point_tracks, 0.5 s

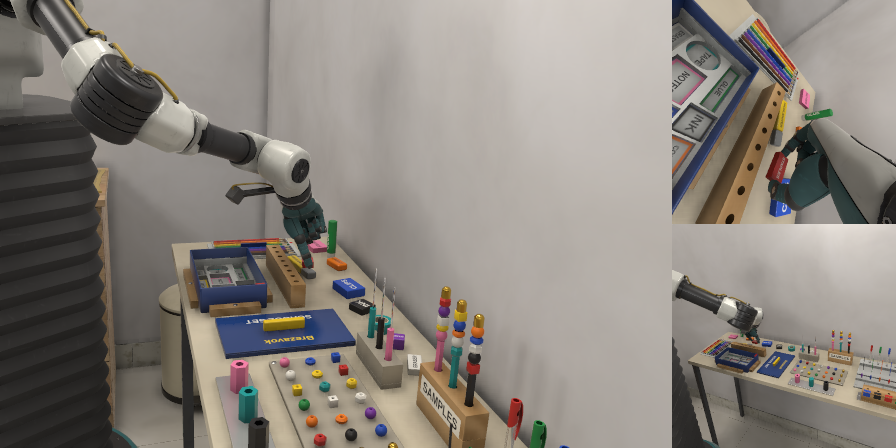R -56 67 1237, 28 94 19, -9 -18 98, 21, tips 15 21 124, 15 71 125, 7 44 65, -10 40 58, -21 41 53. Base. Camera 494, 5 -95 -29
0: (288.2, 199.0, 1.213)
1: (306.8, 259.6, 1.216)
2: (305.9, 254.8, 1.257)
3: (0.015, 0.021, 0.124)
4: (0.015, 0.071, 0.125)
5: (0.007, 0.044, 0.065)
6: (-0.010, 0.040, 0.058)
7: (-0.021, 0.041, 0.053)
base: (0.000, 0.000, 0.000)

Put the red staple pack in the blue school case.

0: (263.7, 181.6, 1.247)
1: (272.4, 241.5, 1.225)
2: (279.3, 240.9, 1.249)
3: (0.016, 0.032, 0.122)
4: (0.016, 0.061, 0.123)
5: (0.007, 0.045, 0.062)
6: (-0.010, 0.041, 0.056)
7: (-0.021, 0.041, 0.052)
